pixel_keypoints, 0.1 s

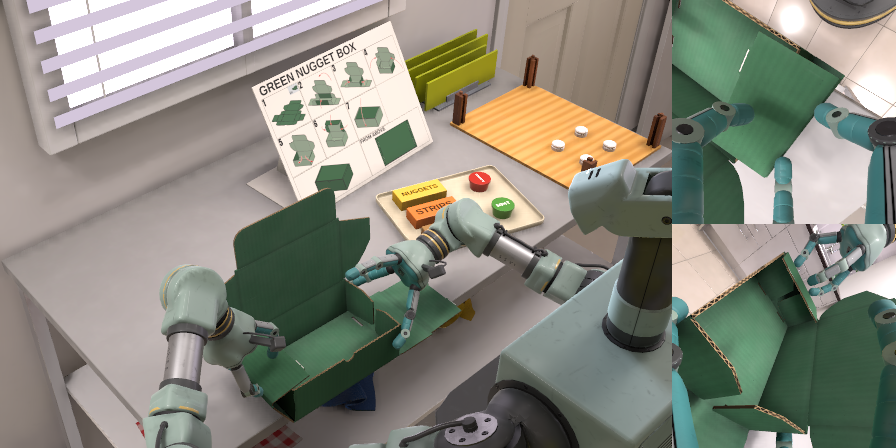R 47 138 1533, -76 59 -27, -64 -75 17, 142, tips 0 -92 141, 74 42 145, -86 50 135. L -133 233 1413, 29 57 77, 19 75 -63, 62, tips 0 39 146, 33 -19 146, -34 -21 146. Base. Camera 1164, 0 -78 -63

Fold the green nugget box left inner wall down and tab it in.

R576555500556670500496564500t500502501i500500500m503497503 L403662516429746516424696510t500491498i489506497m511507498
